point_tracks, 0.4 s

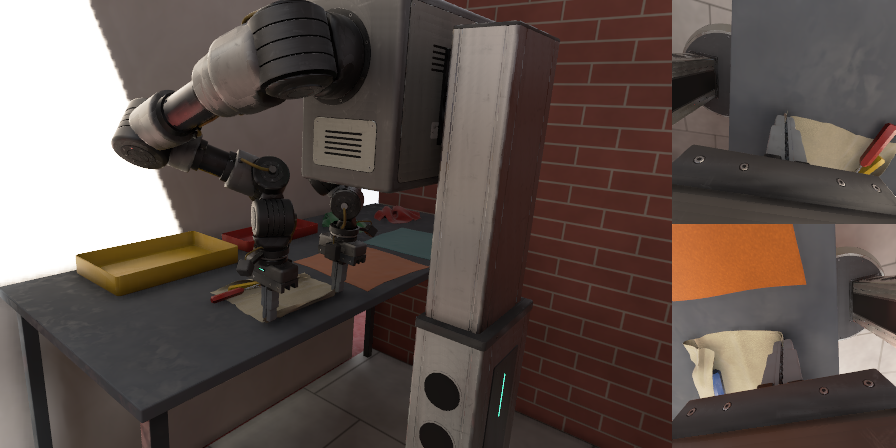R 4 149 1131, -11 96 26, 76 25 -60, 2. L -137 185 967, -7 95 31, -76 -25 60, 2. Base. Camera 448, 4 -97 -25
0: (342.2, 237.6, 1.099)
1: (333.2, 283.4, 1.137)
2: (340.1, 286.4, 1.124)
10: (270.3, 258.9, 0.930)
11: (265.1, 310.6, 0.974)
12: (272.3, 314.5, 0.961)
base: (0.000, 0.000, 0.000)

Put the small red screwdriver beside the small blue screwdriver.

0: (341.6, 238.2, 1.102)
1: (331.4, 283.6, 1.142)
2: (342.4, 288.1, 1.121)
10: (269.8, 259.6, 0.931)
11: (263.5, 310.6, 0.978)
12: (275.2, 316.6, 0.957)
